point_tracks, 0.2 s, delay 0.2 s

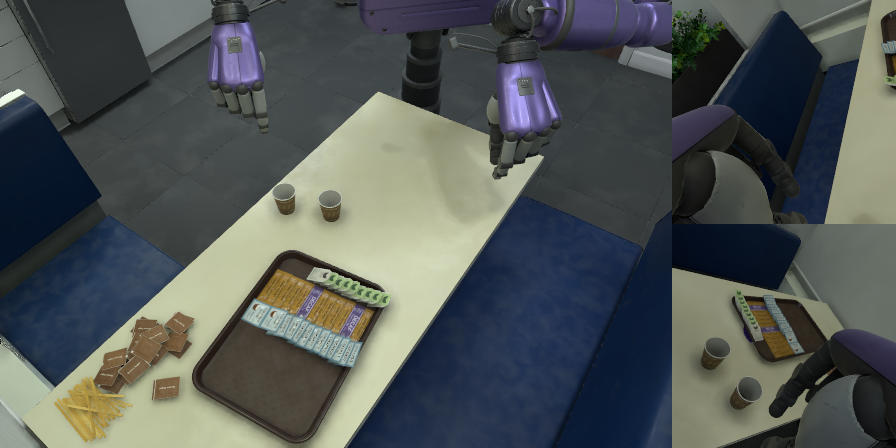R -206 -283 1355, 5 64 77, 12 76 -64, 8, tips 26 58 218, 37 113 223, 10 71 112, -17 66 103, -38 66 96. L 398 -147 1235, 4 64 77, -12 -76 64, 4, tips 26 -58 218, 37 -106 220, 10 -71 112, -17 -65 104, -37 -66 95. Camera 1078, -5 -64 -77
0: (249.5, 78.2, 1.263)
1: (257.6, 113.5, 1.364)
2: (257.8, 120.1, 1.346)
3: (0.026, 0.058, 0.218)
4: (0.037, 0.113, 0.223)
5: (0.010, 0.071, 0.112)
6: (-0.017, 0.066, 0.103)
7: (-0.038, 0.066, 0.096)
10: (509.5, 123.6, 1.143)
11: (497.0, 159.1, 1.243)
12: (500.3, 165.9, 1.227)
13: (0.026, -0.058, 0.218)
14: (0.037, -0.106, 0.220)
15: (0.010, -0.071, 0.112)
16: (-0.017, -0.065, 0.104)
17: (-0.037, -0.066, 0.095)

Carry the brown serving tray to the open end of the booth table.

0: (246.6, 89.4, 1.235)
1: (258.6, 124.5, 1.335)
2: (257.9, 130.9, 1.319)
3: (0.026, 0.057, 0.218)
4: (0.036, 0.109, 0.221)
5: (0.010, 0.071, 0.111)
6: (-0.018, 0.066, 0.103)
7: (-0.037, 0.066, 0.095)
10: (498.2, 126.3, 1.140)
11: (483.9, 161.5, 1.240)
12: (486.7, 168.7, 1.224)
13: (0.026, -0.058, 0.217)
16: (-0.017, -0.066, 0.103)
17: (-0.037, -0.066, 0.096)
